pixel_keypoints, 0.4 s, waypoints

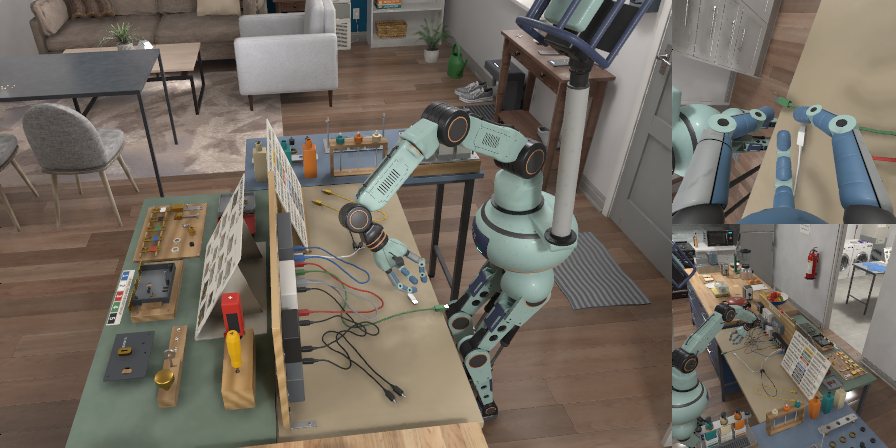R 217 157 1522, 67 69 28, -72 52 46, 27, tips 0 -21 147, 18 11 147, -19 10 147. Base. Camera 1965, -2 -82 -57

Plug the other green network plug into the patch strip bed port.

R558578506595599520581617519t500501500i500500500m501501500 B500500500
